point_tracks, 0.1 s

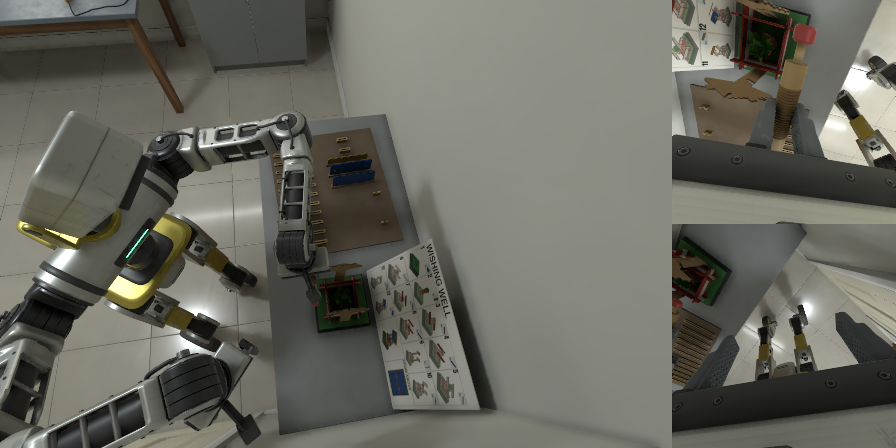R -185 281 605, -4 40 92, -50 78 -37, 110. L -62 124 844, 10 37 92, -98 17 4, 19. Base. Camera 1123, 4 -40 -92
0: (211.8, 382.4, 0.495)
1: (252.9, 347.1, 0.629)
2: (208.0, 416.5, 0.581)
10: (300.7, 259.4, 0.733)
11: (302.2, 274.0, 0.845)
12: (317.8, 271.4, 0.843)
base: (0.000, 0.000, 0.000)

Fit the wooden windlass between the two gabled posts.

0: (211.9, 382.1, 0.495)
1: (253.0, 346.8, 0.629)
2: (208.1, 416.2, 0.581)
10: (295.2, 275.7, 0.766)
11: (299.4, 287.5, 0.876)
12: (307.1, 286.3, 0.876)
